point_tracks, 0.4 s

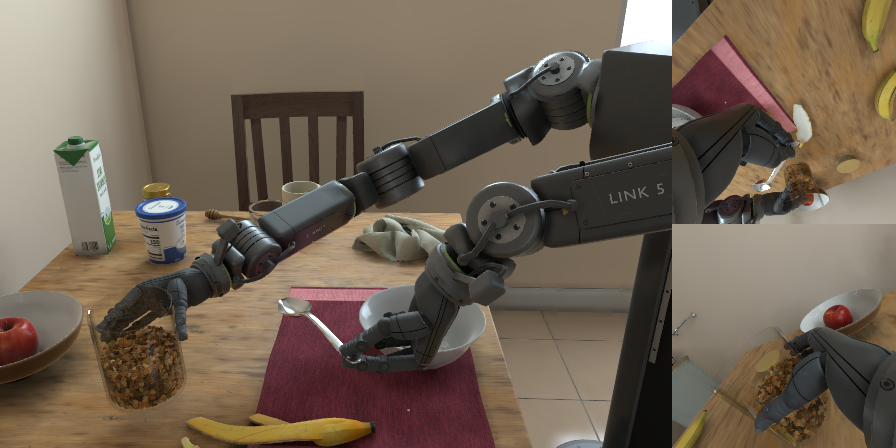R -246 135 765, -14 63 -77, -99 -4 15, 81, tips 11 -16 101, 18 88 104, 3 87 106, -11 85 102, -24 84 88. L 16 129 604, -97 25 6, -25 -83 -49, 0, tips 13 -35 104, 20 -42 105, 5 -45 105, -9 -36 47, -18 -35 43. Camera 539, -2 -92 -40
0: (172.3, 265.2, 0.857)
1: (177.1, 332.9, 0.757)
2: (101.9, 327.5, 0.772)
3: (0.011, -0.016, 0.101)
4: (0.018, 0.088, 0.104)
5: (0.003, 0.087, 0.106)
6: (-0.011, 0.085, 0.102)
7: (-0.024, 0.084, 0.088)
10: (469.4, 323.0, 0.597)
11: (348.7, 345.0, 0.599)
12: (353.5, 359.7, 0.609)
13: (0.013, -0.035, 0.104)
14: (0.020, -0.042, 0.105)
15: (0.005, -0.045, 0.105)
16: (-0.009, -0.036, 0.047)
17: (-0.018, -0.035, 0.043)

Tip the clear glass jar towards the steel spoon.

0: (172.4, 264.8, 0.856)
1: (175.4, 332.0, 0.757)
2: (103.6, 326.9, 0.771)
3: (0.014, 0.022, 0.105)
4: (0.017, 0.066, 0.108)
5: (0.004, 0.078, 0.106)
6: (-0.010, 0.079, 0.103)
7: (-0.023, 0.085, 0.087)
10: (469.8, 322.7, 0.597)
11: (349.1, 344.6, 0.599)
12: (353.9, 359.2, 0.609)
13: (0.021, -0.070, 0.081)
14: (0.013, -0.019, 0.090)
15: (0.003, -0.025, 0.091)
16: (-0.009, -0.036, 0.046)
